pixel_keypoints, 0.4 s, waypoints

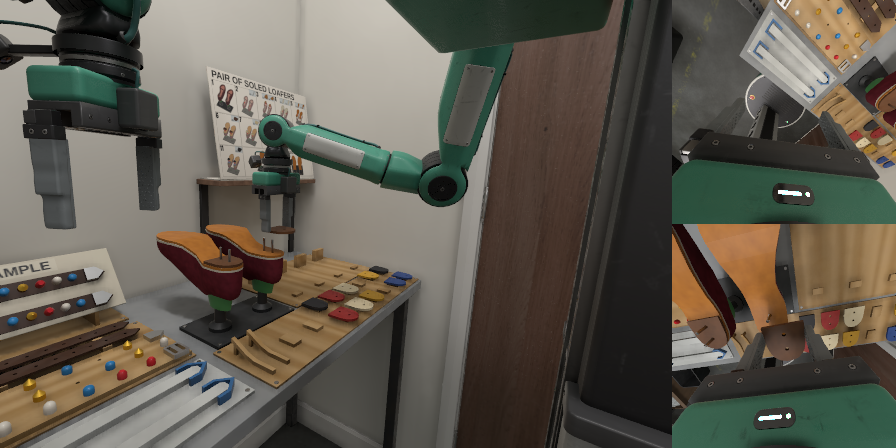R -138 2 767, -4 98 18, 55 -12 83, 58. L -229 -18 338, -4 98 18, 7 -17 98, 110. Base. Camera 353, 5 -98 -18

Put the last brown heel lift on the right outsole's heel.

R429424484417506489439501480 L268287500 B500500500
